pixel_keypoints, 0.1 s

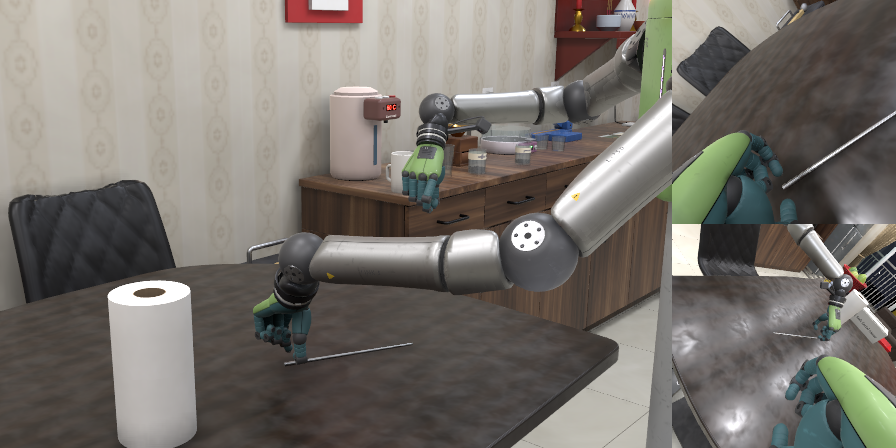R 190 -22 1630, 0 97 22, -33 21 -92, 16, tips 17 25 106, 17 69 107, 6 43 74, -10 40 66, -21 39 59. L -70 214 1288, 0 97 23, 39 22 -90, 15, tips 17 -26 106, 17 -68 108, 6 -43 74, -10 -40 66, -21 -39 59. Camera 522, 0 -97 -23

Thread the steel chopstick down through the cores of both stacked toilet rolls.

R594394500595479502591485498t501500501i500500500m500500500r500500499l501500500 L455594505460707503452693507t500500500i500500500m500500499r500500500l501500500
